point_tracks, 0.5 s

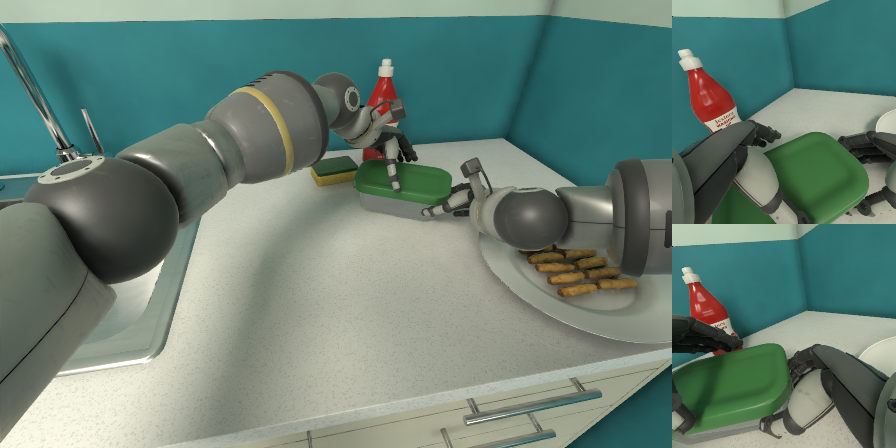R 182 -37 555, -59 13 80, 68 -45 58, 54, tips 13 6 104, 17 75 105, 3 69 105, -10 66 102, -23 68 92. L 127 -93 563, 47 78 41, -38 60 -70, 81, tips 13 21 98, 18 -96 101, 4 -100 100, -11 -100 96, -24 -97 79. Camera 1252, 0 -79 -61
0: (505.2, 187.4, 0.459)
1: (426.0, 211.3, 0.534)
2: (446.3, 194.5, 0.576)
3: (0.013, 0.006, 0.104)
4: (0.017, 0.075, 0.105)
5: (0.003, 0.069, 0.105)
6: (-0.010, 0.066, 0.102)
7: (-0.023, 0.068, 0.092)
10: (377.4, 110.6, 0.514)
11: (398.2, 186.1, 0.528)
12: (410.7, 159.3, 0.599)
13: (0.013, 0.021, 0.098)
14: (0.018, -0.096, 0.101)
15: (0.004, -0.100, 0.100)
16: (-0.011, -0.100, 0.096)
17: (-0.024, -0.097, 0.079)

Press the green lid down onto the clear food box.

0: (505.0, 187.6, 0.459)
1: (425.6, 211.7, 0.533)
2: (446.4, 194.5, 0.577)
3: (0.013, 0.005, 0.104)
4: (0.017, 0.076, 0.105)
5: (0.003, 0.070, 0.105)
6: (-0.010, 0.067, 0.102)
7: (-0.023, 0.069, 0.092)
10: (379.5, 112.0, 0.507)
11: (395.7, 189.6, 0.526)
12: (406.6, 162.5, 0.599)
13: (0.012, 0.020, 0.098)
14: (0.017, -0.099, 0.098)
